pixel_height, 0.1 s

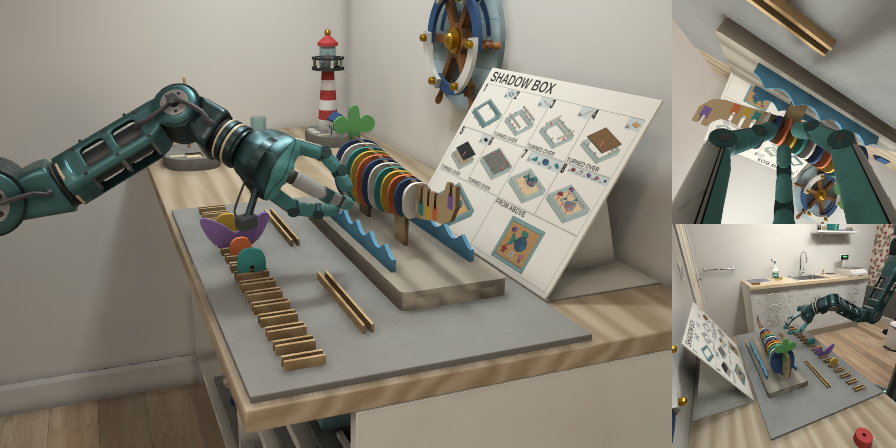R 2 281 954, 80 51 30, -35 1 94, 23, tips 0 -19 152, 16 9 153, -18 11 153. Base. Camera 406, 0 32 95, 100 0 0

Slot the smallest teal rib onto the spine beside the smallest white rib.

R304207112496501511499i500500500m501500500 B500500500
